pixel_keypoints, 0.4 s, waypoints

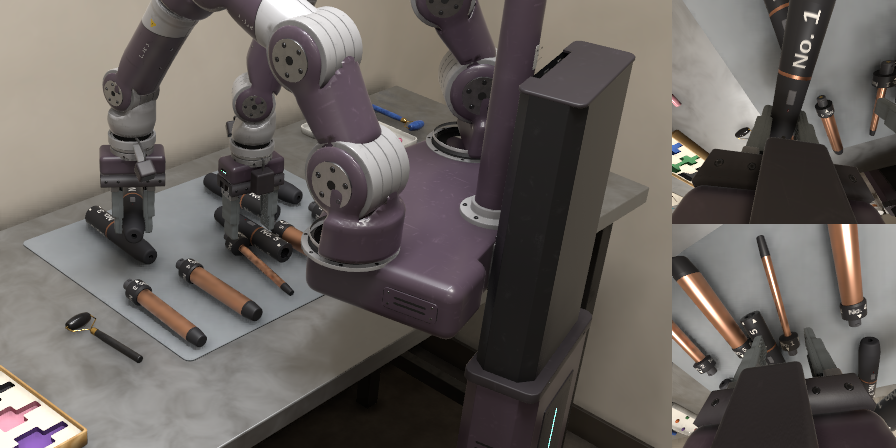R -140 1 1806, -7 86 50, -83 23 -51, 56. L -311 -2 1718, -7 87 49, 98 -3 20, 34. Base. Camera 1814, 7 -87 -49

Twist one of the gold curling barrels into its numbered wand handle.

R413402502430492502392510500 L297391500305495498291496502 B500500500
